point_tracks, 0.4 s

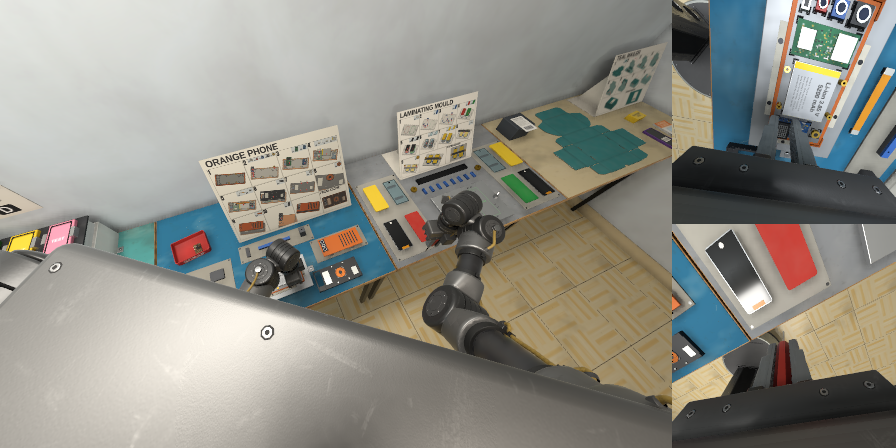R 328 64 778, 0 51 86, 99 -9 5, 16. L -149 194 831, 0 51 86, -37 -80 47, 17. Base. Camera 841, 0 -51 -86
0: (446.5, 224.1, 0.675)
1: (426.6, 242.5, 0.777)
2: (436.8, 241.5, 0.779)
10: (287.9, 264.7, 0.728)
11: (292.4, 271.8, 0.840)
12: (295.3, 281.0, 0.823)
base: (0.000, 0.000, 0.000)

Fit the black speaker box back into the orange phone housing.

0: (446.1, 223.6, 0.676)
1: (428.5, 241.9, 0.779)
2: (434.4, 241.3, 0.780)
10: (287.4, 264.6, 0.727)
11: (292.5, 274.0, 0.835)
12: (294.1, 279.0, 0.825)
